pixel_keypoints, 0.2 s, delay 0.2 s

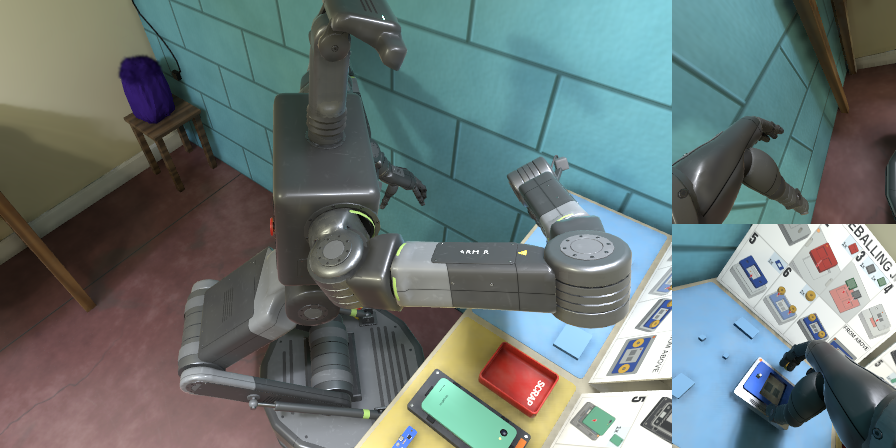R 461 86 986, 10 66 74, 80 39 -46, 60, tips 15 9 124, 24 84 125, 6 85 125, -10 40 66, -21 39 59. L 196 -61 1465, 9 66 75, -99 12 1, 96, tips 15 12 123, 21 -106 124, 4 -106 125, -13 -107 122, -28 -104 102. Base. Camera 1688, -9 -65 -75

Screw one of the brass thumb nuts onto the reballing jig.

R759510477724569466757569495t500513499i500492499m500491499r500500498l500500498 L566423500 B500500500
